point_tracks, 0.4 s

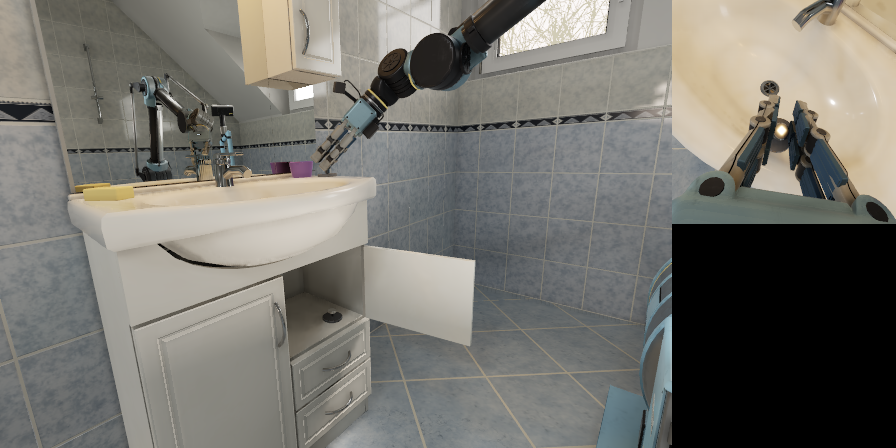R -28 -160 795, -67 68 28, 18 -22 96, 19. Camera 532, -4 -98 -21
0: (357.8, 119.2, 0.761)
1: (321.8, 157.5, 0.776)
2: (325.2, 157.1, 0.813)

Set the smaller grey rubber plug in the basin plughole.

0: (352.3, 123.9, 0.762)
1: (317.3, 161.9, 0.786)
2: (319.2, 161.6, 0.806)
